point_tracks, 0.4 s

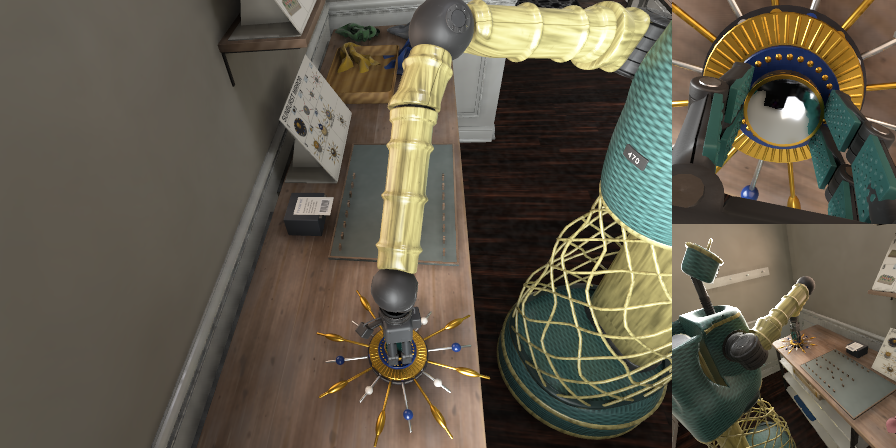R 138 272 936, 13 66 74, -8 -73 68, 55. Camera 966, -13 -67 -73
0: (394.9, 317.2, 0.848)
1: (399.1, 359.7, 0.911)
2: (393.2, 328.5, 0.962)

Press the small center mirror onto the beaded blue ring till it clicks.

0: (394.6, 318.8, 0.854)
1: (398.4, 358.8, 0.920)
2: (393.3, 331.8, 0.965)
